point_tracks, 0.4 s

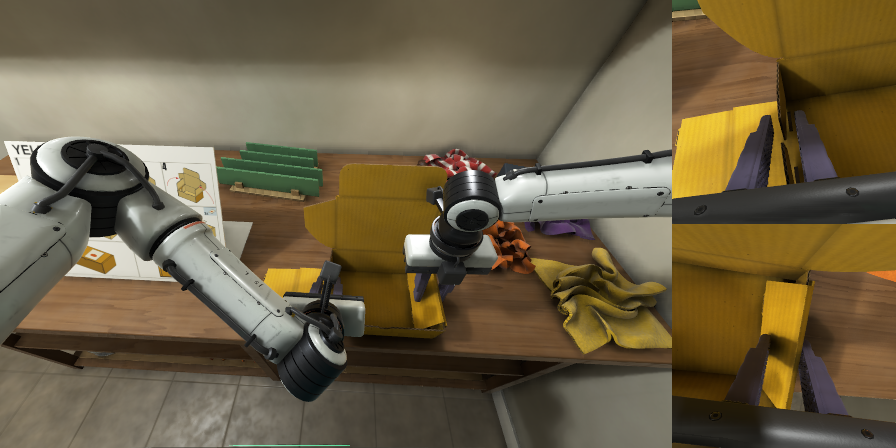R 188 142 517, 7 66 75, 100 0 -9, 32. L -15 127 543, 4 -10 99, 100 5 -4, 26. Base. Head 0 49. Camera 535, 0 -66 -75
0: (442.3, 260.6, 0.427)
1: (414.6, 292.9, 0.519)
2: (441.1, 293.6, 0.514)
10: (322.7, 306.5, 0.423)
11: (338.6, 283.3, 0.542)
12: (317.1, 282.0, 0.544)
base: (0.000, 0.000, 0.000)
head: (0.001, 0.850)

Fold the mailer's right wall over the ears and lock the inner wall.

0: (442.0, 260.7, 0.427)
1: (414.7, 293.0, 0.519)
2: (440.9, 293.6, 0.515)
10: (322.8, 307.2, 0.422)
11: (332.7, 282.6, 0.541)
12: (323.3, 282.0, 0.542)
head: (0.004, 0.849)
